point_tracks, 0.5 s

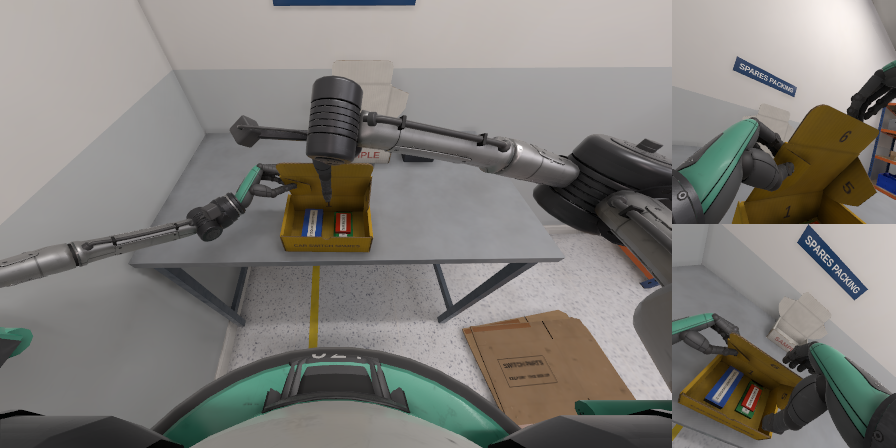R -15 -97 442, 0 48 88, 2 -88 48, 83, tips 15 -2 124, 21 96 125, 4 95 125, -12 96 122, -28 96 106. L -111 -107 566, 93 -1 36, 3 100 -4, 0, tips 15 -38 123, 21 -54 125, 6 -53 123, -13 -51 120, -27 -51 108. Base. Head 0 52. Camera 1417, 0 -60 -80
0: (325.2, 120.3, 0.337)
1: (326.5, 195.2, 0.417)
2: (328.5, 154.8, 0.467)
3: (0.015, -0.002, 0.124)
4: (0.021, 0.096, 0.125)
5: (0.004, 0.095, 0.125)
6: (-0.012, 0.096, 0.122)
7: (-0.028, 0.096, 0.106)
10: (239.3, 177.8, 0.522)
11: (291.0, 184.8, 0.566)
12: (290.9, 176.8, 0.566)
13: (0.015, -0.038, 0.123)
14: (0.021, -0.054, 0.125)
15: (0.006, -0.053, 0.123)
16: (-0.013, -0.051, 0.120)
17: (-0.027, -0.051, 0.108)
base: (0.000, 0.000, 0.000)
head: (-0.001, 0.899)

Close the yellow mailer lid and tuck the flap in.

0: (272.6, 130.4, 0.339)
1: (285.3, 200.7, 0.425)
2: (290.7, 158.5, 0.469)
6: (-0.012, 0.096, 0.121)
7: (-0.028, 0.097, 0.106)
10: (239.7, 178.2, 0.524)
11: (291.2, 185.2, 0.567)
12: (291.1, 177.3, 0.568)
13: (0.018, -0.073, 0.105)
14: (0.019, -0.029, 0.112)
15: (0.005, -0.043, 0.117)
16: (-0.012, -0.045, 0.118)
17: (-0.027, -0.050, 0.109)
head: (-0.002, 0.899)
